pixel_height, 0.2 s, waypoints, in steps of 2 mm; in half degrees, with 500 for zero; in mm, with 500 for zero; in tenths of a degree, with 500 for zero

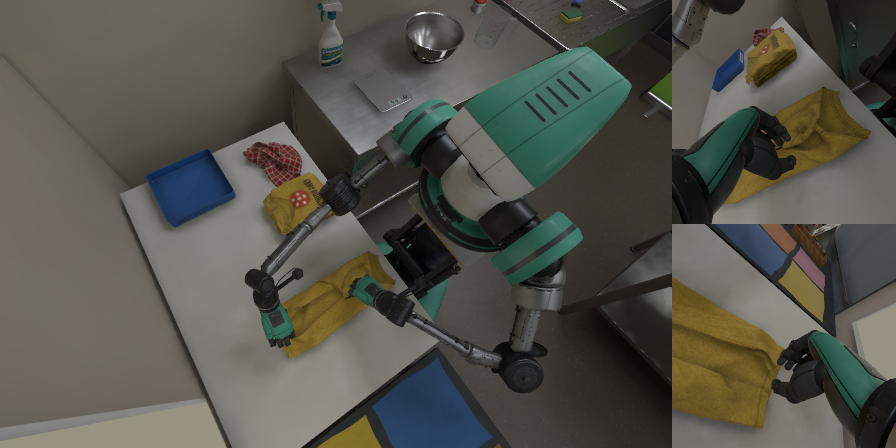R -103 1029 143, -5 100 -2, 48 0 -88, 23, tips 16 28 125, 21 66 126, 4 66 126, -12 66 121, -28 69 109. L 150 1015 249, 1 100 0, 63 -1 -78, 23, tips 15 -28 124, 21 -66 126, 4 -66 125, -12 -66 122, -28 -68 109. Base. Camera 1916, 5 90 43, 100 -5 0

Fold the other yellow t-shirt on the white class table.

R282324446500513498500t500500500i500500500m500500500r500500500l500499500 L363298458500490500499t500500500i500500500m500500500r500500500l499500500 B500500500
